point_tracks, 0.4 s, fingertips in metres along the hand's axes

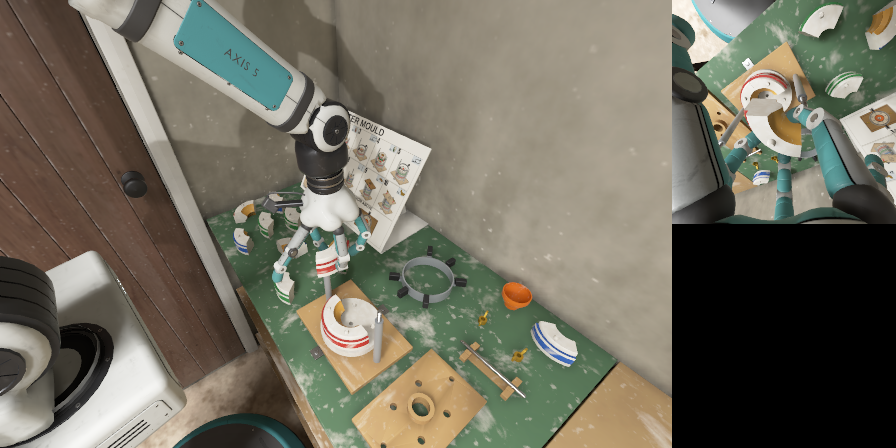R -4 51 608, 8 76 64, 80 -44 42, 158, tips 0 -119 127, 19 -7 150, 69 95 129, -19 28 146, -32 -11 147. Base. Camera 645, -6 -75 -66
0: (326.8, 198.6, 0.531)
1: (293.0, 273.4, 0.571)
2: (368.2, 228.9, 0.645)
3 thumb: (0.000, -0.119, 0.127)
4 index: (0.019, -0.007, 0.150)
5 middle: (0.069, 0.095, 0.129)
6 ring: (-0.019, 0.028, 0.146)
7 little: (-0.032, -0.011, 0.147)
base: (0.000, 0.000, 0.000)

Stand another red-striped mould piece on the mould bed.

0: (364.6, 252.9, 0.553)
1: (352.4, 334.4, 0.571)
2: (378.5, 262.1, 0.692)
4 index: (0.011, -0.003, 0.146)
5 middle: (0.069, 0.095, 0.130)
6 ring: (-0.015, 0.024, 0.144)
7 little: (-0.027, -0.010, 0.145)
